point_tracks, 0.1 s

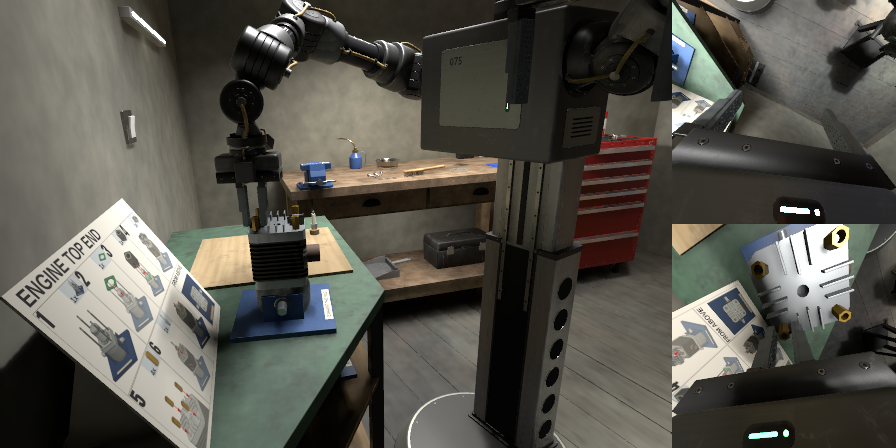R -151 -9 737, 4 95 30, 100 -4 -1, 21. L 209 -116 337, 4 95 30, 51 23 -83, 110. Base. Camera 425, -4 -95 -30
0: (247.3, 153.2, 0.701)
1: (243.2, 218.4, 0.737)
2: (265.1, 217.6, 0.736)
10: (603.1, -79.2, 0.301)
11: (674.0, 82.5, 0.283)
12: (513.2, 90.4, 0.390)
base: (0.000, 0.000, 0.000)

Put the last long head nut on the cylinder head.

0: (247.1, 152.5, 0.701)
1: (243.1, 219.3, 0.727)
2: (264.6, 215.6, 0.745)
10: (602.9, -79.2, 0.302)
11: (673.6, 82.1, 0.284)
12: (513.2, 90.2, 0.391)
